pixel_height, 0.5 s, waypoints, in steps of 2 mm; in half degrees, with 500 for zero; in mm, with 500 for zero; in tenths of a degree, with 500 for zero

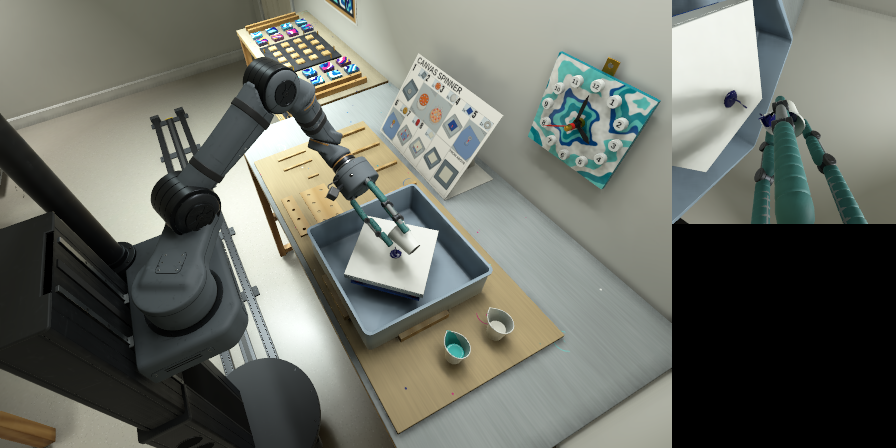R 85 717 551, 56 39 -73, 81 -46 38, 50. Base. Camera 1737, -7 77 63, 100 9 0

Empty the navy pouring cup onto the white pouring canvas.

R395228512478500482499 B500500500
